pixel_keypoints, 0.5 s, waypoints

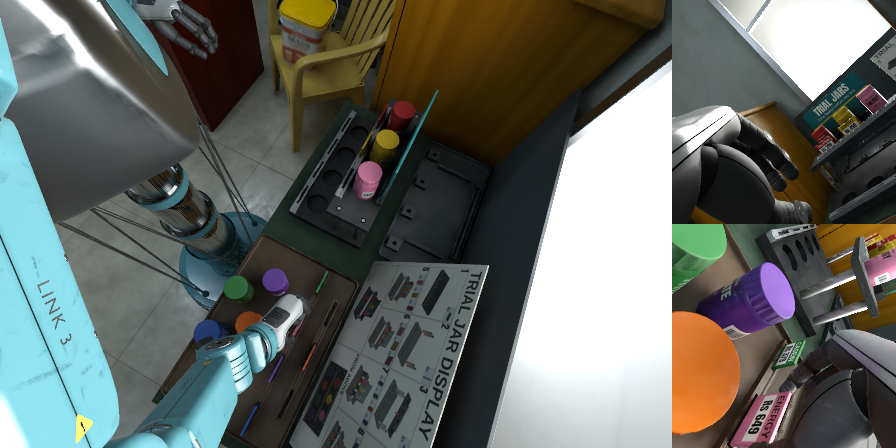R -79 209 637, 23 49 84, 46 -82 35, 33, tips 15 14 124, 15 79 125, 6 44 66. L -286 -383 658, 59 42 69, -77 6 63, 22, tips 15 -28 125, 21 -65 125, 4 -65 126. Base. Camera 1578, 7 -35 -93

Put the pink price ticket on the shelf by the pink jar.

R438565389458612411467586405t500505500i501495500m500500500 Lt500500500i500501500 B500500500
